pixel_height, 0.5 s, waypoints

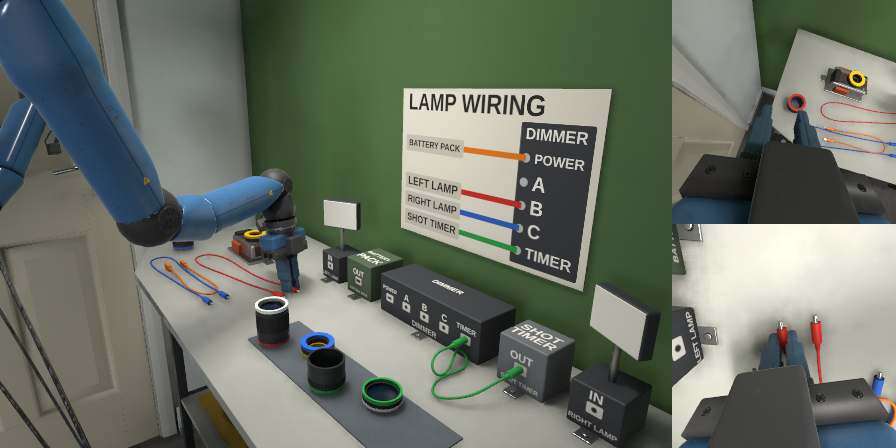R -111 434 970, 11 99 -10, -67 0 -74, 11. L -566 172 1233, 53 70 48, 68 0 -74, 30. Base. Camera 448, -1 29 96, 100 2 0

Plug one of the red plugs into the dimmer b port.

R298275045500485500489 L119153276500500500500
